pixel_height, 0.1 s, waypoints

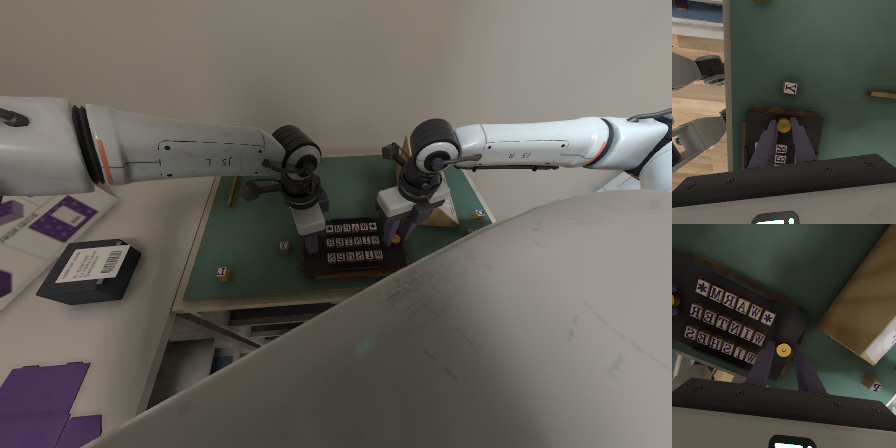R 145 467 285, 0 100 0, 93 0 36, 35. L -61 466 270, 0 100 1, -32 -1 95, 25. Base. Head -28 55. Camera 512, 0 82 57, 100 0 0

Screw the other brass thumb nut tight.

R394236046500500500469 L310242046500501500475 B500500500 E501500
